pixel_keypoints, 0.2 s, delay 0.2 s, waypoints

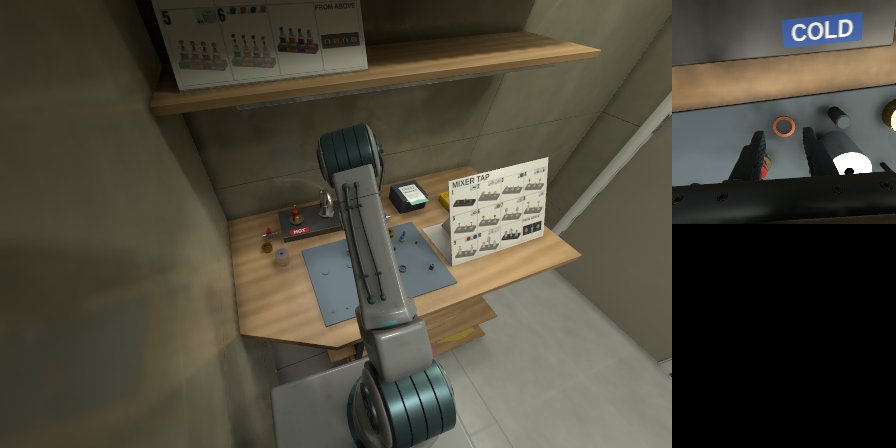R 70 47 964, 0 70 72, 96 -20 20, 40. Base. Head -17 46. Camera 772, 0 -70 -72

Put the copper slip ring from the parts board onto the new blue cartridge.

R520491523510528522525522522 B500500500
